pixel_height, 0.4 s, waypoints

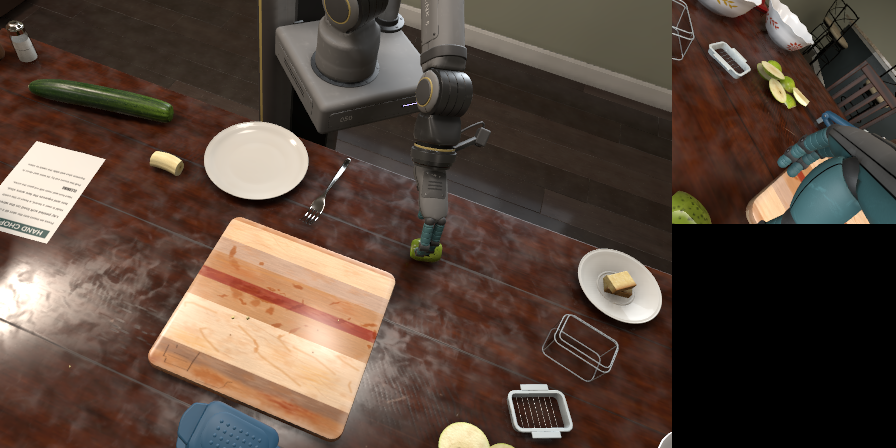R 210 664 467, 0 100 0, -5 0 -100, 57, tips 13 5 105, 18 74 106, 3 74 105. Camera 780, 9 81 58, 99 -11 0

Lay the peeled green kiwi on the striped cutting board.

R438224097500504500501t500500500i500500500m500500500
